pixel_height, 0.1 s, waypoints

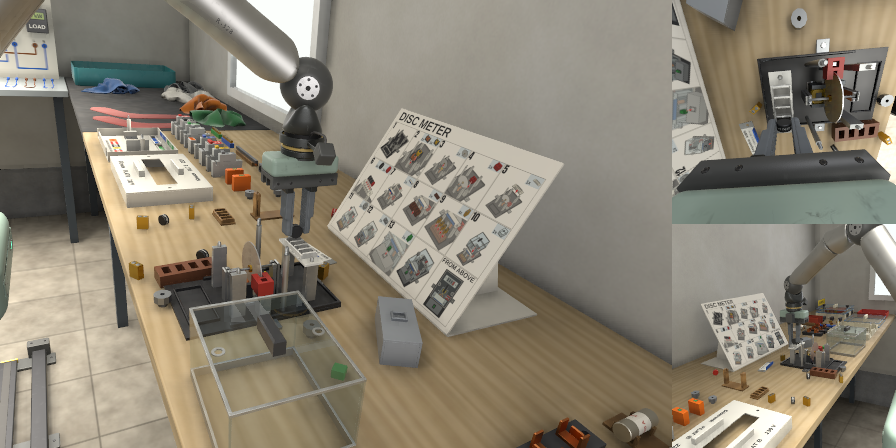R -35 307 724, 0 100 0, -87 0 -49, 20. Base. Camera 414, 4 38 92, 99 -10 0

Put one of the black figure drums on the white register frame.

R295228101500500500491 B500500500
